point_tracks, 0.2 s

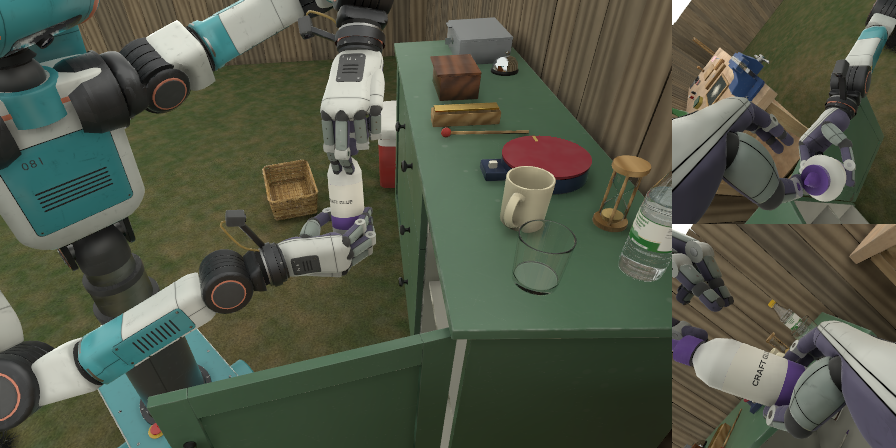R 29 -16 702, 53 -58 62, 84 25 -48, 37, tips 12 17 122, 22 69 123, 3 68 123, -13 70 120, -27 66 108. L 16 -95 626, 12 79 61, 27 -61 74, 36, tips 14 -21 122, 24 -72 123, 6 -71 123, -8 -31 78, -18 -32 70. Camera 1335, -7 -79 -61
0: (310.7, 261.5, 0.627)
1: (338.3, 208.8, 0.716)
2: (369.5, 217.3, 0.688)
3: (0.012, 0.017, 0.122)
4: (0.022, 0.069, 0.123)
5: (0.003, 0.068, 0.123)
6: (-0.013, 0.070, 0.120)
7: (-0.027, 0.066, 0.108)
10: (336.6, 69.8, 0.553)
11: (351.4, 145.3, 0.647)
12: (341.3, 165.2, 0.606)
13: (0.014, -0.021, 0.122)
14: (0.024, -0.072, 0.123)
15: (0.006, -0.071, 0.123)
16: (-0.008, -0.031, 0.078)
17: (-0.018, -0.032, 0.070)

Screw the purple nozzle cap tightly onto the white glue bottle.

0: (310.9, 261.8, 0.625)
1: (343.0, 209.7, 0.709)
2: (365.5, 216.3, 0.689)
3: (0.029, 0.052, 0.110)
4: (0.020, 0.050, 0.118)
5: (0.004, 0.064, 0.122)
6: (-0.013, 0.066, 0.119)
10: (335.2, 61.2, 0.535)
11: (351.4, 138.2, 0.633)
12: (339.0, 162.5, 0.584)
13: (0.021, -0.013, 0.122)
14: (0.024, -0.077, 0.123)
15: (0.006, -0.077, 0.123)
